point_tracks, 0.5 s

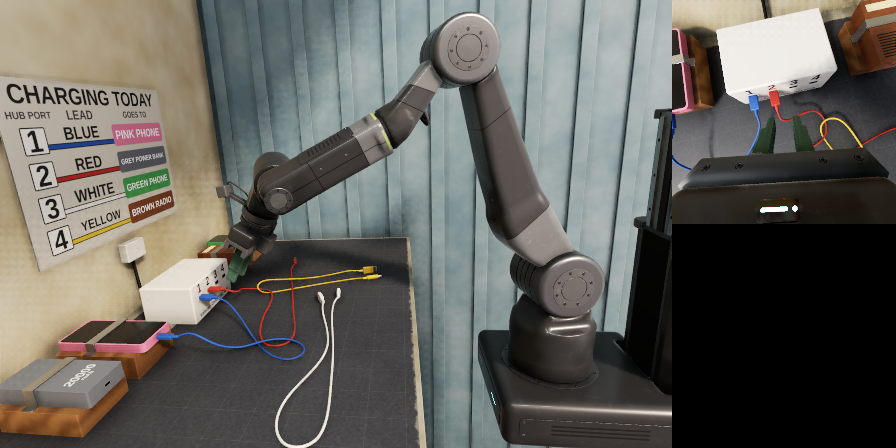R -202 98 811, -41 82 40, 29 -29 91, 24. Base. Camera 371, -7 -96 -26
0: (255.1, 222.5, 0.763)
1: (230.2, 275.4, 0.791)
2: (241.3, 266.7, 0.831)
base: (0.000, 0.000, 0.000)

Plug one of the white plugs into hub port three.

0: (283.9, 218.6, 0.752)
1: (263.5, 268.7, 0.801)
2: (277.1, 262.4, 0.830)
